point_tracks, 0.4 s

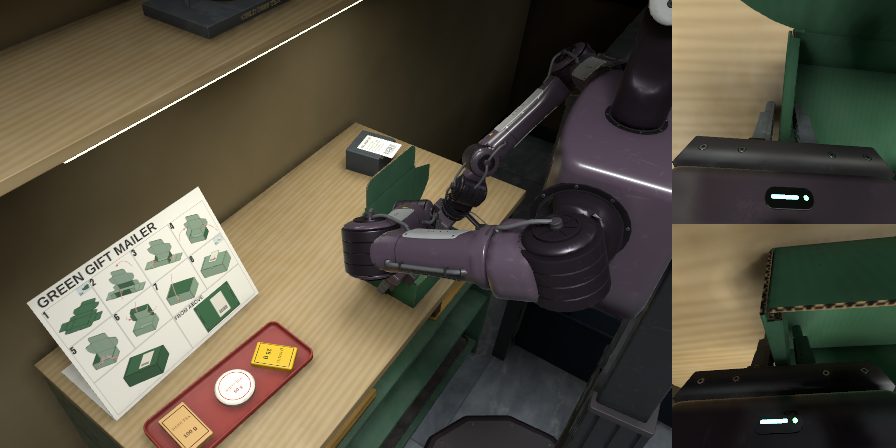R 256 28 1519, -27 51 82, -62 55 -55, 22. L 121 148 1391, -30 54 79, 62 -52 59, 22. Base. Camera 1076, -1 -74 -68
0: (451.8, 209.6, 1.422)
1: (436.1, 229.2, 1.531)
2: (427.7, 238.1, 1.508)
10: (404.7, 259.9, 1.297)
11: (389.9, 279.0, 1.404)
12: (380.0, 289.1, 1.379)
base: (0.000, 0.000, 0.000)

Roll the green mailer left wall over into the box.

0: (453.0, 207.5, 1.418)
1: (434.3, 227.1, 1.526)
2: (426.8, 234.8, 1.504)
10: (405.4, 258.8, 1.292)
11: (388.9, 276.0, 1.400)
12: (379.9, 285.4, 1.378)
